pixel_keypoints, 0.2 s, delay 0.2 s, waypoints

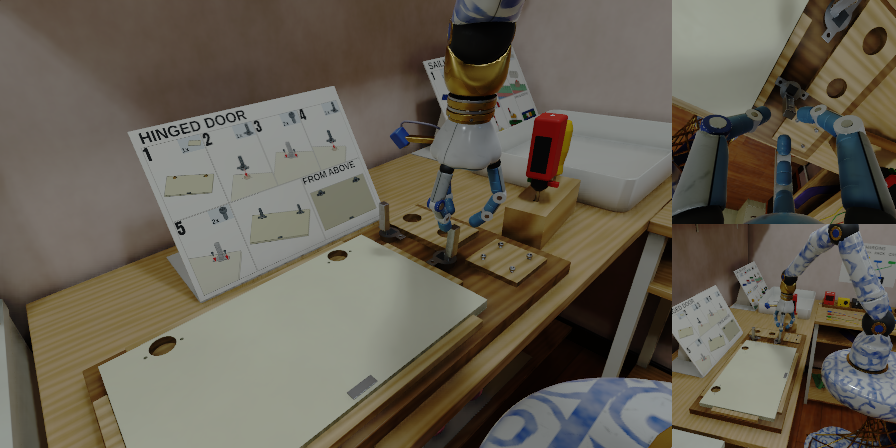R 180 -13 600, 5 85 53, 76 -38 53, 35, tips 0 -26 147, 22 13 146, -22 13 146. Base. Camera 416, -9 -87 -48

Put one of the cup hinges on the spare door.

R629376506607501504630479507t500500500i500500500m500500500 B500500500
